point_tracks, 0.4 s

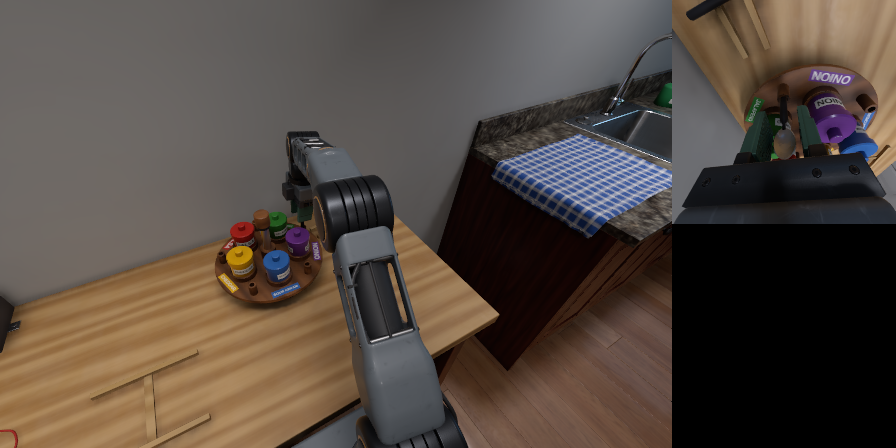R -93 -32 832, -9 78 62, 47 58 -66, 33. Base. Camera 660, 0 -75 -66
0: (301.5, 171.8, 0.757)
1: (296.5, 205.8, 0.849)
2: (304.4, 216.9, 0.814)
base: (0.000, 0.000, 0.000)

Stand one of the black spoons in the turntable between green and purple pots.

0: (296.4, 171.7, 0.749)
1: (296.9, 206.2, 0.841)
2: (302.9, 214.6, 0.815)
